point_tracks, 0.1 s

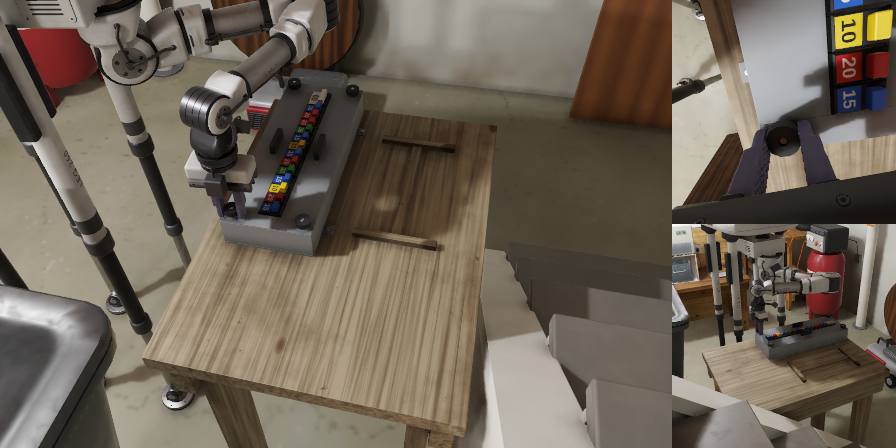R -192 -26 1081, 4 67 74, 99 10 -14, 27. Base. Camera 856, -4 -67 -74
0: (218.2, 159.9, 0.992)
1: (218.2, 207.9, 1.085)
2: (242.9, 210.3, 1.078)
base: (0.000, 0.000, 0.000)

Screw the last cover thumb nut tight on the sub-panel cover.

0: (218.0, 160.0, 0.994)
1: (214.8, 204.6, 1.091)
2: (244.7, 213.0, 1.075)
